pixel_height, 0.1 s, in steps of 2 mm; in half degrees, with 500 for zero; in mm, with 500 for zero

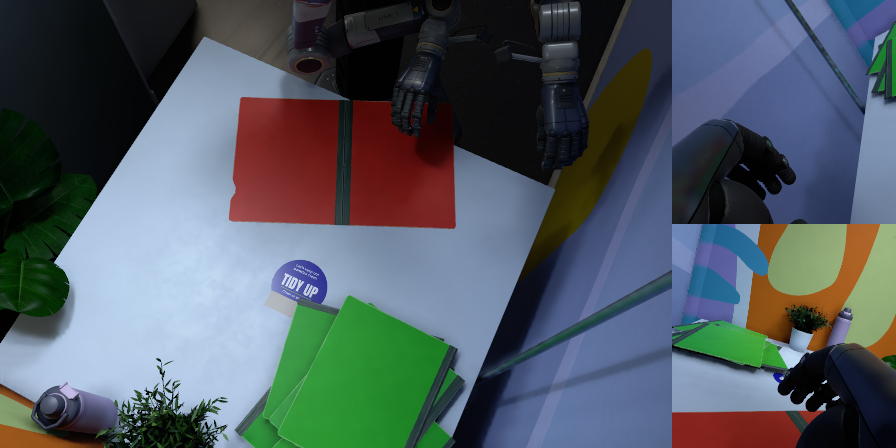R 179 1221 653, 3 75 -66, -53 -55 -65, 60, tips 15 9 124, 21 84 125, 4 84 125, -13 84 122, -27 87 110. L 393 1135 543, 3 93 -37, -8 37 92, 30, tips 15 -24 124, 21 -70 126, 4 -69 125, -13 -70 121, -27 -72 109. Camera 2089, 0 94 34, 100 0 0

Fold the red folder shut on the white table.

R425114428501493507501t500500500i500500501m500500500r500500500l500500500 L544153477500500500501t500500500m500500500r500500500l500500500
